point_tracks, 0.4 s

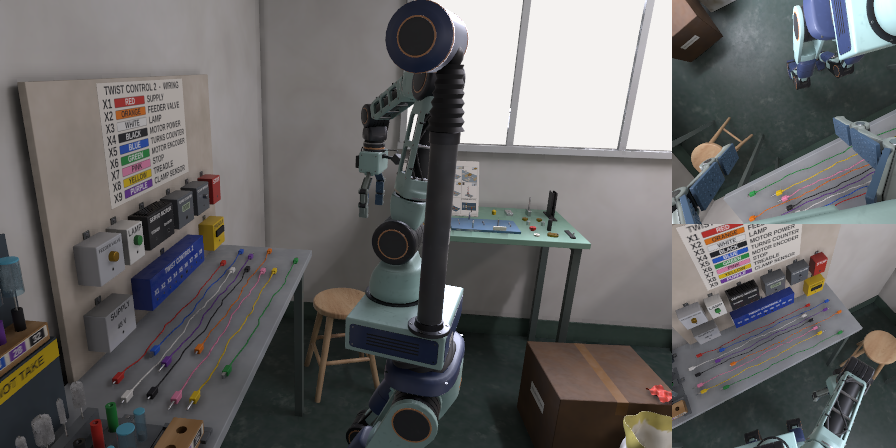R 107 -40 1497, -2 95 30, -37 28 -89, 138. Base. Camera 744, 2 -95 -30
0: (372.2, 170.3, 1.460)
1: (378.4, 203.4, 1.567)
2: (362.0, 216.7, 1.427)
base: (0.000, 0.000, 0.000)

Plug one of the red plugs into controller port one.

0: (372.2, 170.4, 1.461)
1: (378.3, 203.4, 1.567)
2: (361.9, 216.7, 1.427)
base: (0.004, -0.028, 0.024)
